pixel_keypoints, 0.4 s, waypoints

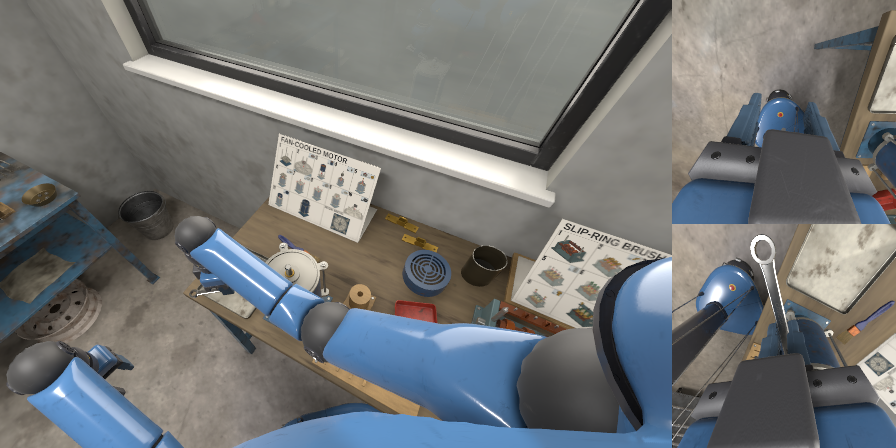R -277 161 757, 0 62 78, -16 -77 61, 13. L -498 342 656, -14 52 84, 58 -64 49, 58. Base. Head -13 53. Camera 953, 0 -61 -79

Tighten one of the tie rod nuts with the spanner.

R385530539396572542400563529 L247718504294703503261750503 E501500
